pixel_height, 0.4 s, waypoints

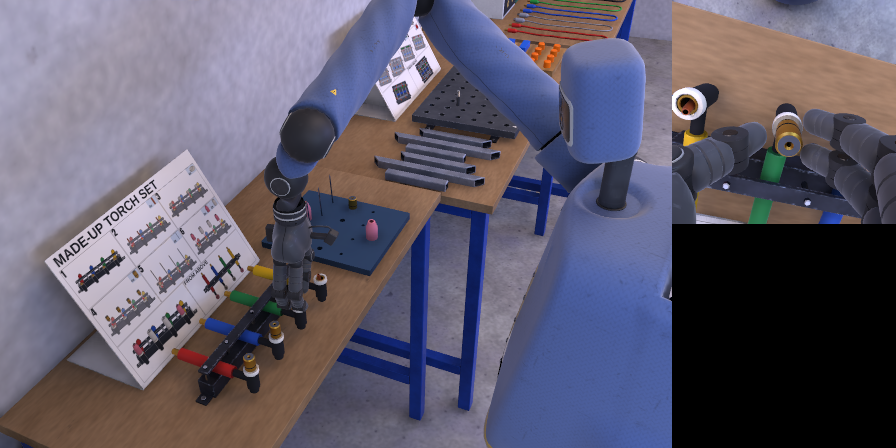R -119 911 1055, 0 100 -1, -26 -1 -97, 28, tips 0 -26 176, 15 24 178, -15 25 178. Base. Camera 998, -3 58 81, 100 5 0

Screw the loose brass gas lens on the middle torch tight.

R296292088501413500499t500500500i500501500m500499500 B500500500
